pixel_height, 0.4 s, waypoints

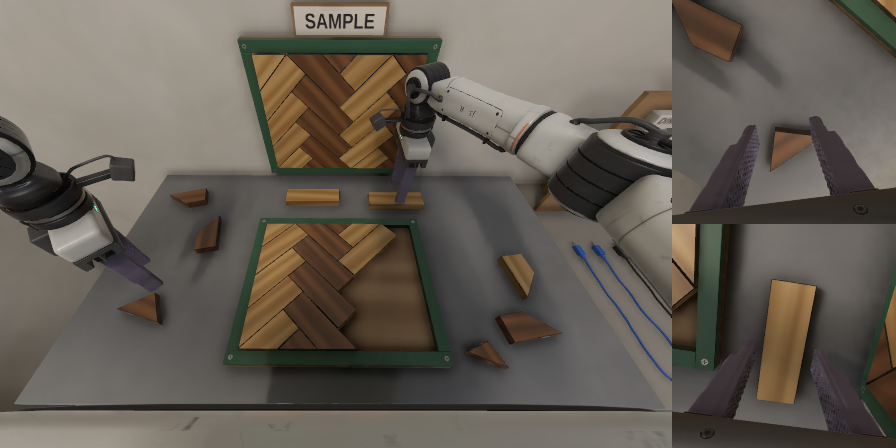R 166 444 472, 0 100 0, 0 0 100, 59. L -346 397 205, 0 100 0, 70 0 -71, 55. Base. Head 0 52. Camera 499, 0 78 62, 100 0 0

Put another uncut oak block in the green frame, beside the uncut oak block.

R395195029500501500500 L145270103500500501500 B500500500 E500500
